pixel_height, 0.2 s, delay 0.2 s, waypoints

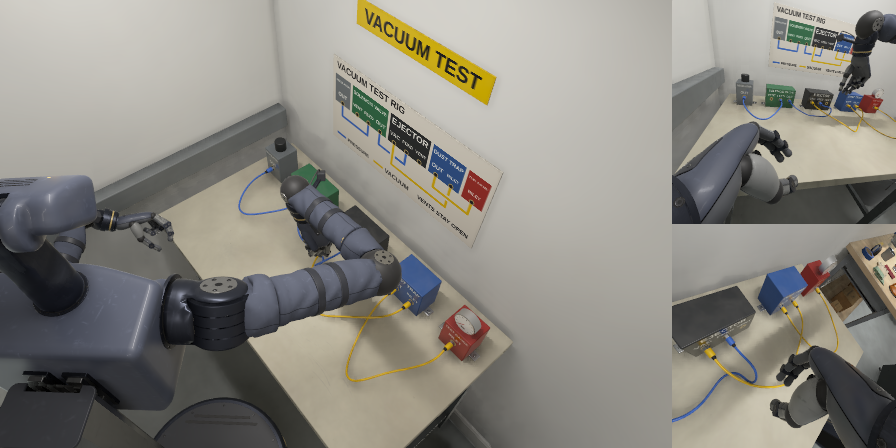R -57 1063 744, -29 94 17, 79 34 -51, 26, tips 15 26 125, 23 67 125, 6 68 126, -10 40 66, -21 39 59. L -496 1114 787, 61 67 -43, -66 13 -74, 26, tips 15 -26 124, 24 -67 125, 6 -67 125, -10 -40 66, -22 -39 60. Base. Camera 1246, 1 79 61, 100 -1 0

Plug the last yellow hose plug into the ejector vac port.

done
